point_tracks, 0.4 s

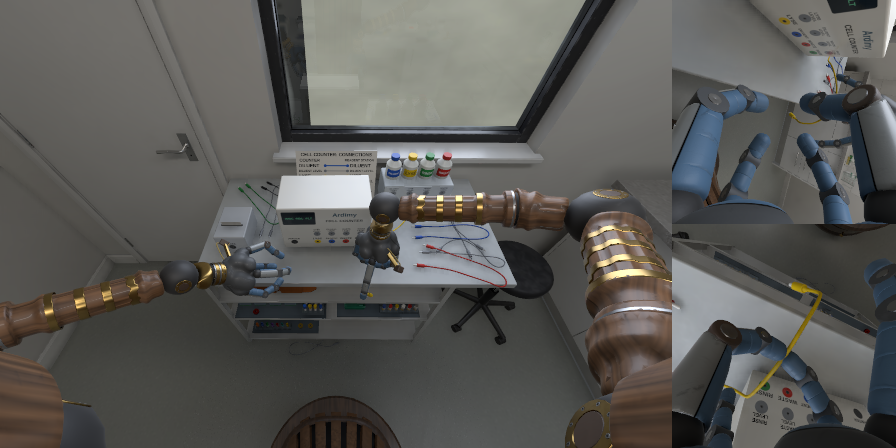R 124 138 907, -1 63 77, -94 -26 21, 0, tips 0 -10 163, 115 0 177, 0 9 163, -115 0 177. L -180 140 846, 69 5 73, 4 -100 3, 57, tips 0 38 179, 38 0 179, 0 -38 179, -38 0 179. Base. Head 0 50. Camera 1742, 0 -64 -77
0: (376.3, 243.6, 0.814)
1: (374.8, 264.9, 0.905)
2: (369.0, 263.2, 0.909)
3: (0.000, -0.010, 0.163)
4: (0.115, 0.000, 0.177)
5: (0.000, 0.009, 0.163)
6: (-0.115, 0.000, 0.177)
10: (242.0, 270.6, 0.759)
11: (278.3, 255.2, 0.847)
12: (277.2, 279.7, 0.845)
13: (0.000, 0.038, 0.179)
14: (0.038, 0.000, 0.179)
15: (0.000, -0.038, 0.179)
16: (-0.038, 0.000, 0.179)
base: (0.000, 0.000, 0.000)
head: (0.001, 0.874)

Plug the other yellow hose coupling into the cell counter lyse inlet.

0: (387.9, 232.2, 0.782)
1: (385.4, 255.1, 0.874)
2: (379.2, 254.5, 0.875)
3: (0.000, 0.000, 0.155)
4: (0.116, 0.000, 0.177)
5: (0.000, -0.006, 0.151)
10: (242.0, 270.5, 0.759)
11: (278.3, 255.2, 0.847)
12: (277.2, 279.6, 0.845)
13: (0.000, 0.039, 0.179)
14: (0.037, 0.000, 0.179)
15: (0.001, -0.039, 0.179)
16: (-0.037, 0.000, 0.179)
